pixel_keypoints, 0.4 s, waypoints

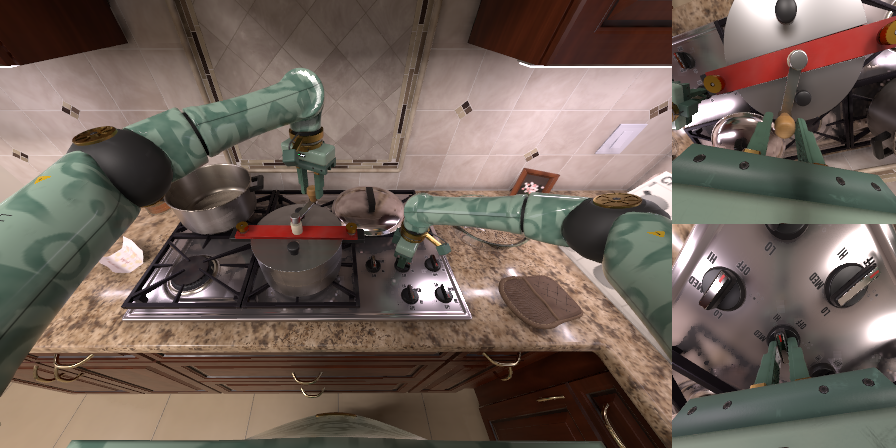R 202 114 680, 0 71 71, -51 60 -61, 13. L -59 -82 555, 0 71 71, -88 -33 34, 31. Base. Head 0 45. Camera 596, 0 -71 -71

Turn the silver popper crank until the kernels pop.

R575514503567550496564557508 L489397422489460447493477420 B500500500 E501500
